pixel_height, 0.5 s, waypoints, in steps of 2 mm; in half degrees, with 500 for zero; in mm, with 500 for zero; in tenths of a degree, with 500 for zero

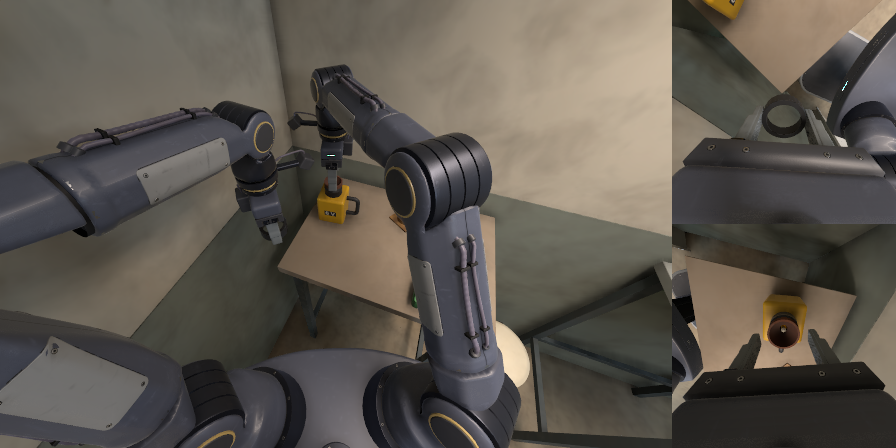R -5 436 504, 0 100 0, 8 0 100, 68. L -133 419 324, 0 100 0, 34 0 -94, 57. Base. Camera 1407, 0 78 62, 100 0 0

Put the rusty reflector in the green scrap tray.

R333178480500500501500 L272226494500500500489 B500500500
